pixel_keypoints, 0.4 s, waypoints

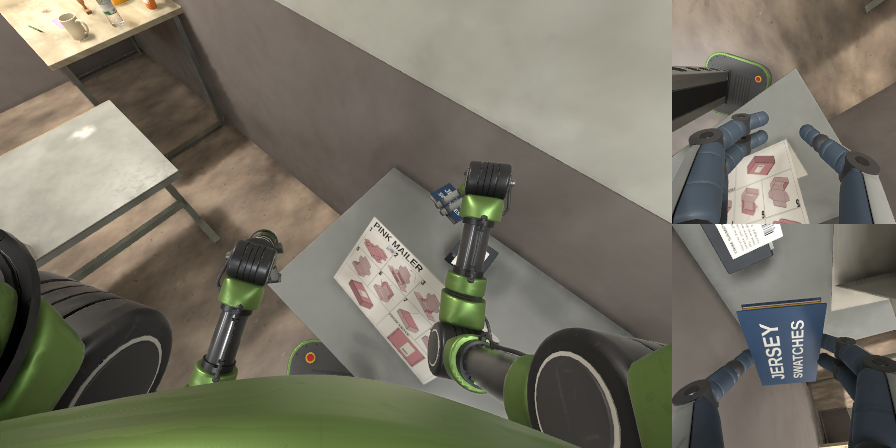R 330 -64 802, -14 25 96, -85 47 -25, 67, tips 0 -40 145, 12 44 146, -12 44 146. L -167 114 771, -1 46 89, -11 -88 46, 34, tips 0 26 145, 12 -25 147, -12 -25 146. Base. Camera 970, 0 -46 -89

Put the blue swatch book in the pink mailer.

R643440499625456497606473502t500514498i500489499m500488499 L428536500437546502437578498t500501500i500500500m500500500 B437406470
